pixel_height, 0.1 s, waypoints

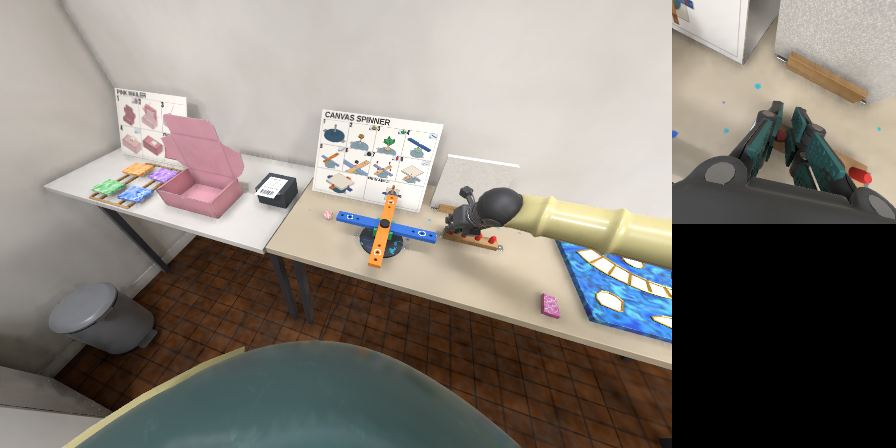R 376 529 506, 7 82 56, 99 0 -13, 15. Base. Camera 576, 0 72 69, 100 0 0

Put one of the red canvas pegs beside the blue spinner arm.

R454220062500500500485 B500500500
